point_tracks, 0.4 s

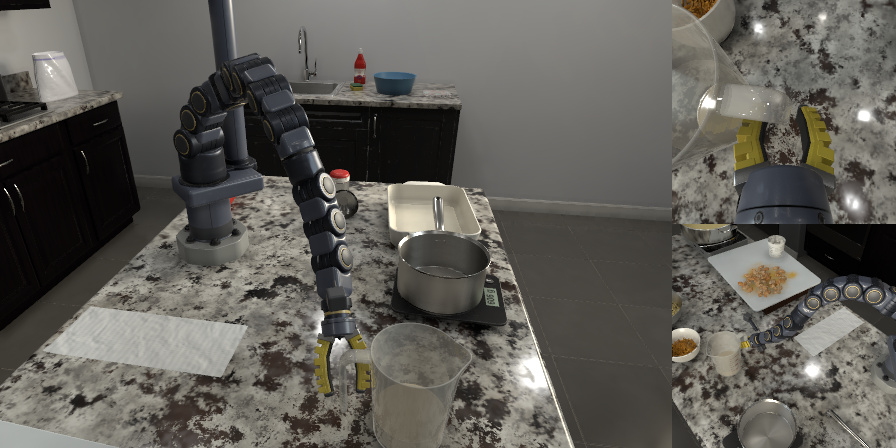R 11 220 629, 10 94 -33, -99 13 7, 31. Camera 565, 0 -89 -46
0: (334.5, 295.6, 0.669)
1: (361.4, 379.3, 0.627)
2: (324.8, 383.1, 0.631)

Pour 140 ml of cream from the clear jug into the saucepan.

0: (334.5, 295.0, 0.668)
1: (350.3, 379.9, 0.628)
2: (335.8, 381.4, 0.630)
